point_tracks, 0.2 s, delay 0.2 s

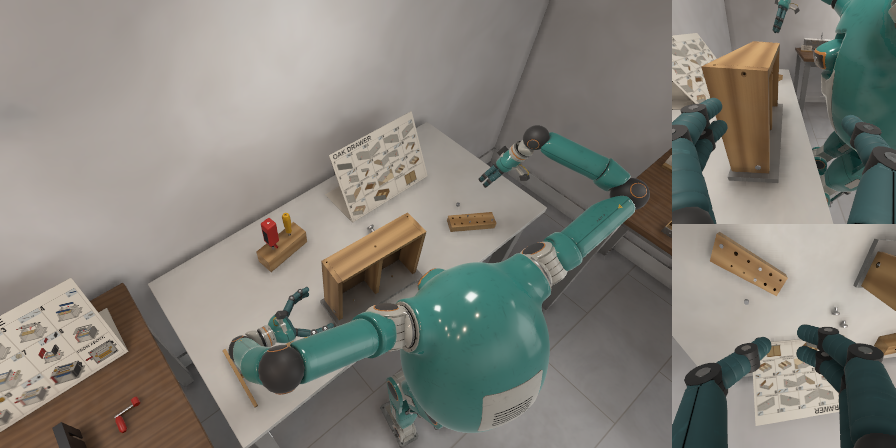R 521 -154 1470, -30 43 85, -75 45 -49, 24, tips 0 -21 146, 12 21 147, -12 20 147. L -57 248 1245, 82 -37 44, 56 65 -50, 114, tips 0 66 146, 12 -66 147, -12 -64 146. Base. Camera 1403, -2 -60 -80
0: (510.2, 158.3, 1.367)
1: (491.2, 175.4, 1.480)
2: (483.8, 180.6, 1.459)
3: (0.000, -0.021, 0.146)
4: (0.012, 0.021, 0.147)
5: (-0.012, 0.020, 0.147)
10: (279.0, 328.5, 1.192)
11: (328.1, 326.7, 1.212)
12: (303.2, 291.8, 1.279)
13: (0.000, 0.066, 0.146)
14: (0.012, -0.066, 0.147)
15: (-0.012, -0.064, 0.146)
base: (0.000, 0.000, 0.000)

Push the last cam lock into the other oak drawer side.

0: (510.2, 158.3, 1.367)
1: (491.2, 175.4, 1.480)
2: (483.8, 180.5, 1.459)
4: (0.012, 0.020, 0.147)
10: (278.6, 307.6, 1.136)
11: (329.4, 311.5, 1.150)
12: (310.0, 272.9, 1.208)
13: (0.000, 0.063, 0.147)
14: (0.012, -0.061, 0.147)
15: (-0.012, -0.060, 0.147)
